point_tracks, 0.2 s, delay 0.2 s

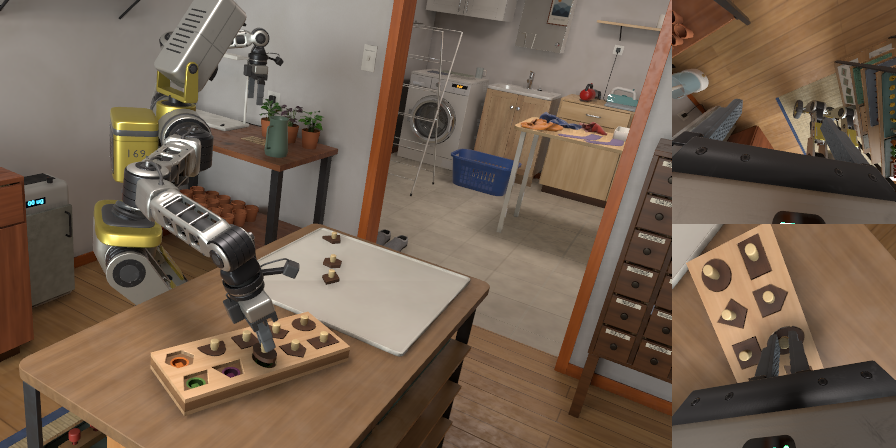R -128 214 1099, 21 83 52, 47 38 -80, 14. L -288 -447 2130, -13 92 36, 37 39 -84, 110. Base. Camera 690, 13 -92 -36
0: (246.3, 289.0, 1.037)
1: (261.7, 334.7, 1.113)
2: (268.7, 344.6, 1.085)
10: (256.8, 62.7, 2.086)
11: (258.9, 101.1, 2.075)
12: (249.5, 93.5, 2.185)
base: (0.000, 0.000, 0.000)

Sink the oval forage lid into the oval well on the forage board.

0: (245.5, 297.2, 1.043)
1: (262.3, 344.1, 1.113)
2: (266.4, 350.0, 1.097)
10: (256.8, 62.8, 2.086)
11: (258.9, 101.2, 2.075)
12: (249.5, 93.5, 2.185)
